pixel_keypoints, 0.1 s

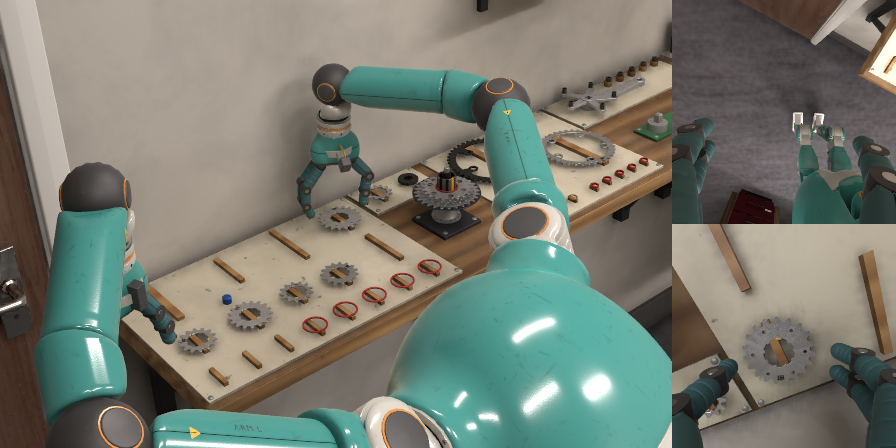R 0 -39 1981, 2 85 53, -95 18 -25, 87, tips 0 -53 146, 12 52 147, -12 52 147. L -241 169 1266, 5 84 53, 50 -48 72, 126, tips 0 75 145, 12 -74 147, -12 -74 147. Base. Camera 1913, -5 -84 -53

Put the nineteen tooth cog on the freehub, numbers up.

R498380500528459500470474499t500500500i500500501m500500500 L277590500 B500500500
